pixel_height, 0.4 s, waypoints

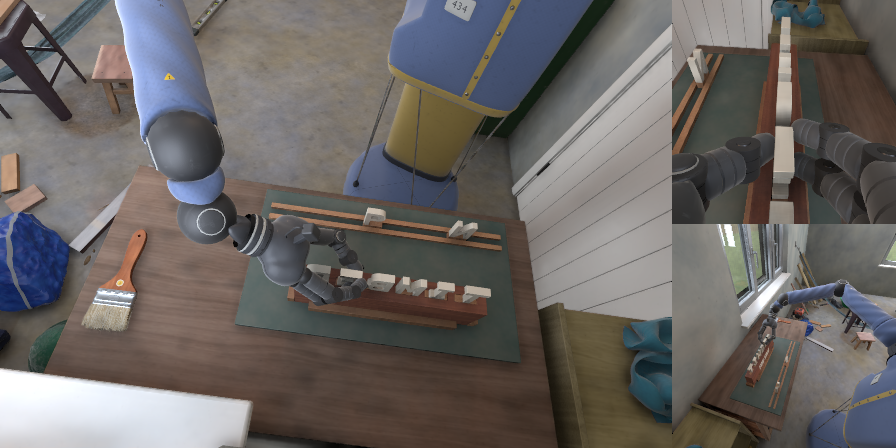R 78 585 196, 82 56 -12, -14 -1 -99, 9, tips 0 -17 176, 15 14 178, -15 14 178. Base. Camera 736, 8 89 45, 100 -8 0

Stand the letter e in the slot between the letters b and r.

R351275151500500500502t500498500i500502500m500502500 B500500500
